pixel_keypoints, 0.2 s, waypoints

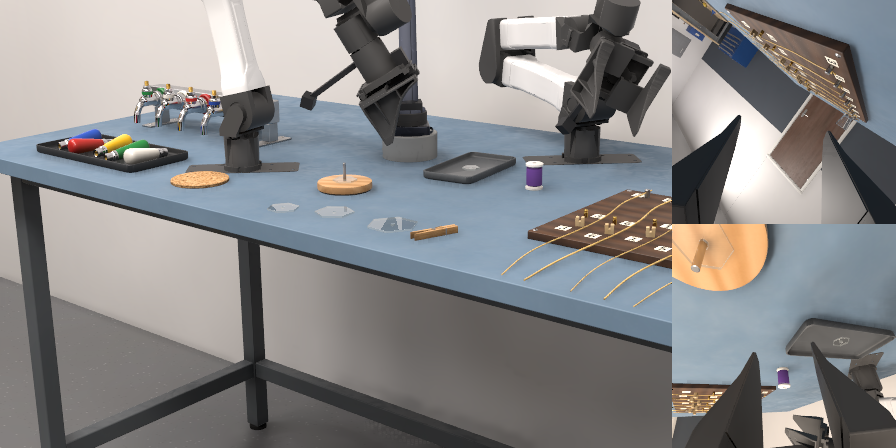R 84 -146 1838, 53 83 19, 11 -28 95, 48. L 434 -161 1753, -3 56 -83, 92 34 20, 75. Camera 461, -3 -96 -28

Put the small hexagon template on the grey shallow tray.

R478285487516386488518373488
